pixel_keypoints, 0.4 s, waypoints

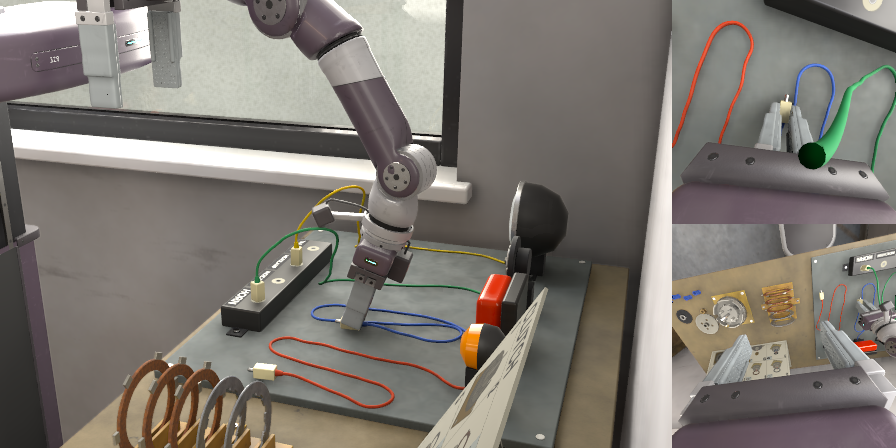R -188 -133 779, 1 94 34, 34 -32 88, 94. L 27 127 1148, -29 87 40, 25 -33 91, 14. Base. Camera 531, -1 -94 -34

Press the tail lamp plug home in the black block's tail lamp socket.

R291115500 L550428469550551460546558471 B500500500
